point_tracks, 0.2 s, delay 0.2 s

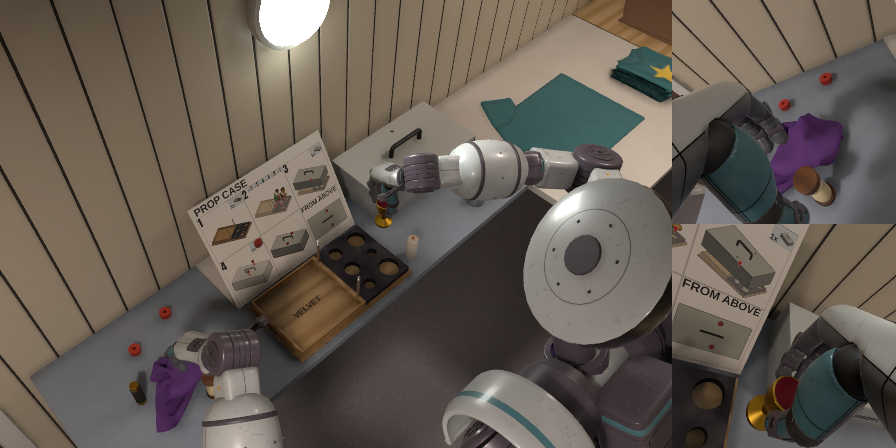R 126 -54 1700, 0 62 79, -43 -71 55, 38, tips 22 27 153, 30 86 155, 5 87 154. L -290 321 1420, -2 63 78, 89 37 -27, 76, tips 22 -10 153, 30 -106 155, 6 -106 154. Base. Camera 2230, 0 -64 -77
0: (385.4, 171.8, 1.606)
1: (387.9, 210.3, 1.684)
2: (377.4, 195.0, 1.716)
3: (0.022, 0.027, 0.153)
4: (0.030, 0.086, 0.155)
5: (0.005, 0.087, 0.154)
10: (195.6, 342.2, 1.327)
11: (221.7, 378.0, 1.407)
12: (185.6, 359.2, 1.433)
13: (0.022, -0.010, 0.153)
14: (0.030, -0.106, 0.155)
15: (0.006, -0.106, 0.154)
base: (0.000, 0.000, 0.000)

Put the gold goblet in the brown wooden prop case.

0: (357.5, 182.3, 1.600)
1: (361.1, 217.8, 1.684)
2: (350.2, 207.9, 1.705)
3: (0.022, 0.037, 0.152)
4: (0.030, 0.079, 0.153)
5: (0.006, 0.084, 0.154)
10: (195.5, 342.4, 1.326)
11: (221.8, 378.1, 1.407)
12: (185.5, 359.2, 1.433)
13: (0.022, -0.009, 0.153)
14: (0.030, -0.106, 0.154)
15: (0.005, -0.106, 0.154)
